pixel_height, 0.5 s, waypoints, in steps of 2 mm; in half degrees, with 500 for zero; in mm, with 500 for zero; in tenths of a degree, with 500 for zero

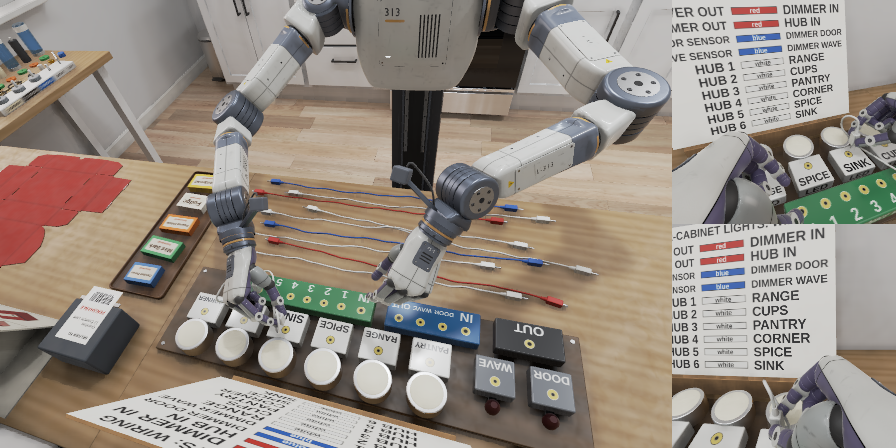R -177 594 305, 59 72 -38, -42 -13 -90, 1, tips 14 36 124, 16 58 125, 7 45 63, -10 43 56, -22 41 51. L 3 560 335, -56 81 16, 27 0 96, 14, tips 15 -27 124, 16 -67 126, 7 -43 74, -10 -40 66, -21 -39 60. Base. Camera 1485, -9 75 65, 99 12 0

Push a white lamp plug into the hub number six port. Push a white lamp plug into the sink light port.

R276316443501501499499t502507498i501493498m500500500r500500500l500500500 L375285461500500500499t500500501i500500500m500500500r500500500l500500500 B500500500
